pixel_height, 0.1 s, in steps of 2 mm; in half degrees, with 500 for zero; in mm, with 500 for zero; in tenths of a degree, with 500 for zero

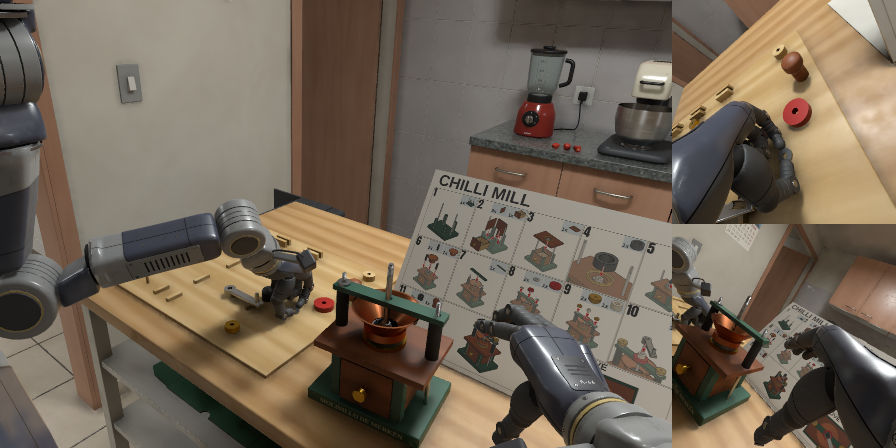R 184 358 416, -17 75 64, 1 -64 77, 96, tips 15 -12 123, 21 106 124, 4 106 125, -13 107 122, -28 104 102. L -60 508 750, 1 100 0, -51 0 -86, 6, tips 18 -32 106, 18 -61 108, 6 -44 68, -10 -40 61, -21 -40 55. Base. Camera 1392, 1 40 92, 100 -3 0

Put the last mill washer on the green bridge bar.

R494377517500500500500 L293311443500500500494t500497499i501504498m500500498r500500499l500500499 B500500500
